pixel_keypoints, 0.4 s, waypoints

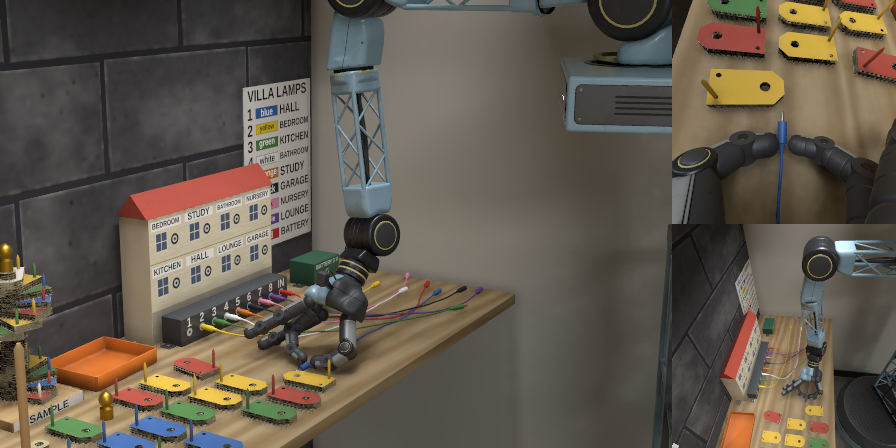R -53 255 1944, -44 85 -29, -82 -24 53, 9, tips 0 -18 157, 30 123 159, 0 15 160, -30 125 157. Base. Camera 709, 0 -97 -23

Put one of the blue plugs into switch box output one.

R499622500474710502466705499t500504500i500503497m500493500r500499500 B500500500
